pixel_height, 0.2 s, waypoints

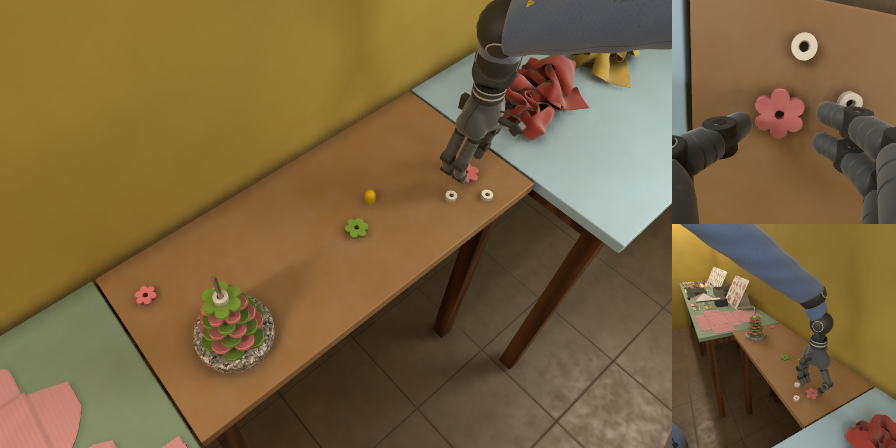R 276 847 762, 0 100 -1, -70 0 -72, 55, tips 0 -40 176, 15 38 178, -15 38 178. Base. Camera 893, 0 82 58, 100 0 0

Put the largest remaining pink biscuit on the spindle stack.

R467163036501500500501t500500500i500501500m500501500 B500500500
